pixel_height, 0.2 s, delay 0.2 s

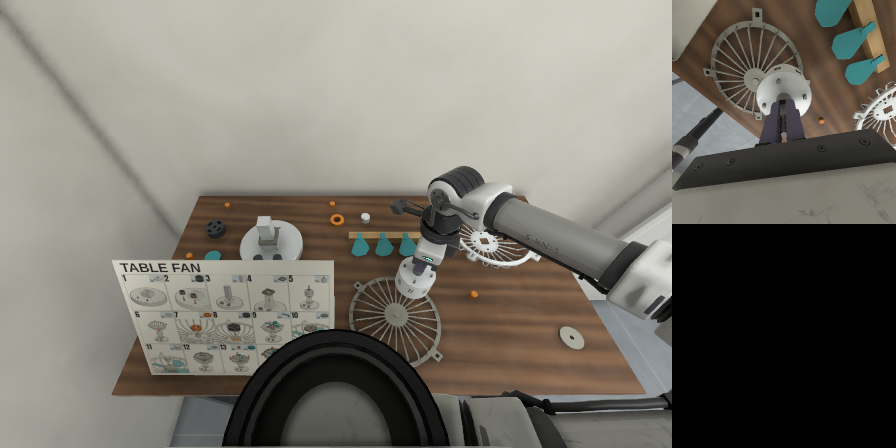R 189 518 296, 1 100 -1, 43 1 90, 8. Base. Head 0 52. Camera 700, 0 78 62, 100 0 0

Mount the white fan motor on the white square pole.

R378242210501485500492 B500500500 E499499
